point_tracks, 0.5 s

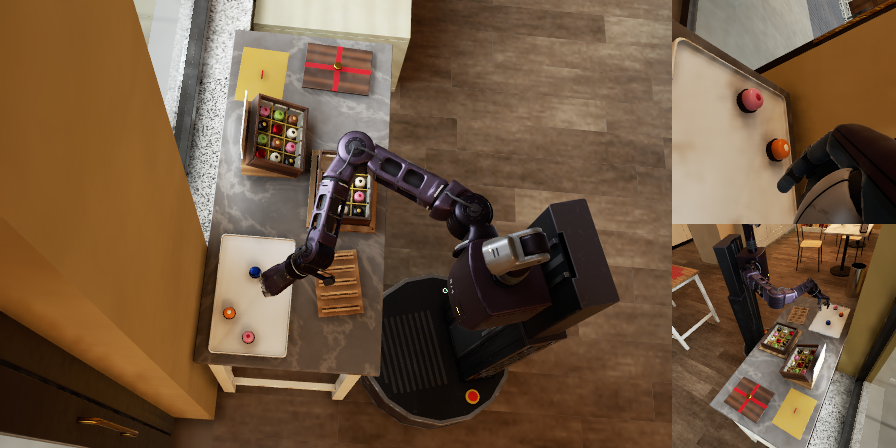R -160 152 1825, -31 7 95, -73 62 -28, 22, tips 13 15 104, 13 63 105, 5 36 62, -9 34 56, -18 33 50. Base. Camera 2683, 8 -34 -94
0: (283.1, 283.7, 1.711)
1: (278.0, 277.7, 1.831)
2: (265.6, 288.3, 1.819)
3: (0.013, 0.015, 0.104)
4: (0.013, 0.063, 0.105)
5: (0.005, 0.036, 0.062)
6: (-0.009, 0.034, 0.056)
7: (-0.018, 0.033, 0.050)
base: (0.000, 0.000, 0.000)

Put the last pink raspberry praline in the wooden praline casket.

0: (260.0, 332.2, 1.677)
1: (256.1, 322.0, 1.796)
2: (243.2, 332.7, 1.785)
3: (0.014, 0.015, 0.104)
4: (0.013, 0.062, 0.105)
5: (0.005, 0.036, 0.061)
7: (-0.017, 0.033, 0.050)
